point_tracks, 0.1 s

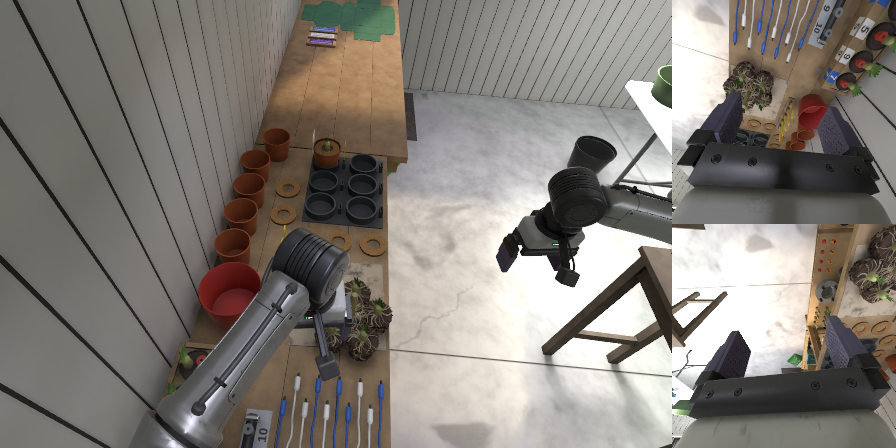R 371 70 762, -6 65 76, -100 2 -9, 94. L -41 162 623, -6 65 76, -100 2 -9, 94. Base. Camera 956, 6 -65 -76
0: (558.7, 218.3, 0.671)
1: (556.5, 258.5, 0.767)
2: (499.9, 259.9, 0.757)
10: (309.7, 286.2, 0.531)
11: (272.4, 327.7, 0.618)
12: (345.2, 324.9, 0.628)
base: (0.000, 0.000, 0.000)

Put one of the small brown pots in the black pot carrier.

0: (558.4, 218.2, 0.671)
1: (556.1, 258.4, 0.767)
2: (499.5, 259.8, 0.757)
10: (309.3, 285.7, 0.531)
11: (271.9, 327.3, 0.617)
12: (344.7, 324.5, 0.627)
base: (0.032, -0.005, 0.081)
